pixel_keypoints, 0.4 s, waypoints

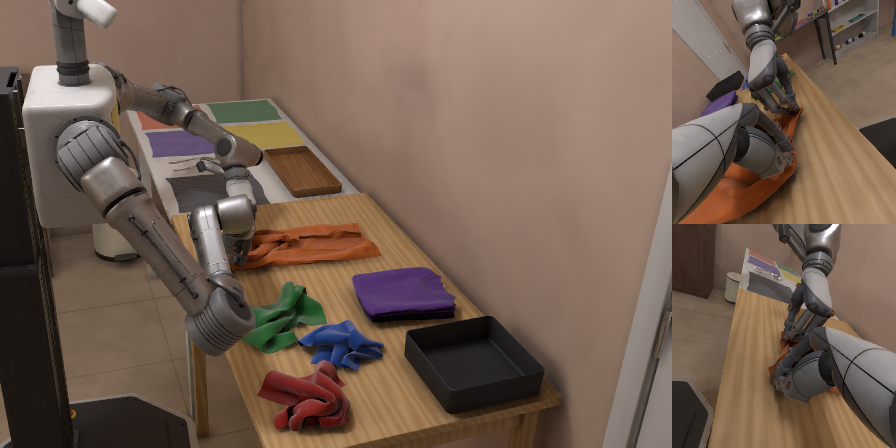R -259 90 1911, -19 84 51, 15 -49 86, 0, tips 18 48 132, 25 57 135, 6 59 135, -11 54 131. L -263 34 2021, -13 94 32, -46 -34 82, 0, tips 18 -49 132, 25 -63 136, 7 -57 133, -11 -56 131. Base. Camera 1747, 4 -90 -44

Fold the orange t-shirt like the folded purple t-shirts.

R400495499392560498395551501t498491502i500506501m500504501r500509500 L401452500395515502399521499t498510502i500500499m500494502r500493500 B500500500
